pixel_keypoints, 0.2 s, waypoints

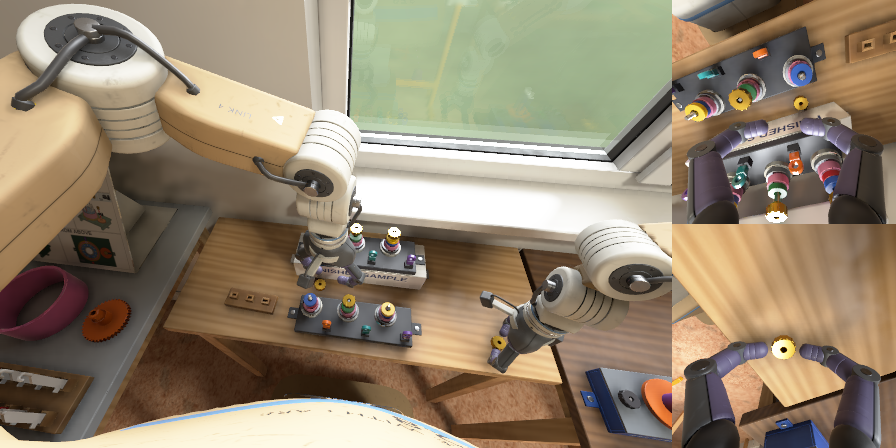R 326 242 544, 0 62 79, 61 -62 49, 33, tips 0 -25 130, 0 24 130. L -12 107 539, 0 61 79, -91 -33 25, 33, tips 0 25 130, 0 -24 130. Base. Camera 583, 0 -61 -79

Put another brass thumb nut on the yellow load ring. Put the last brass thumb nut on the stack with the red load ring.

R693649500654696497664659503t500499500i500500500 L485534571477576554498583565t500500500i500500500 B500500500
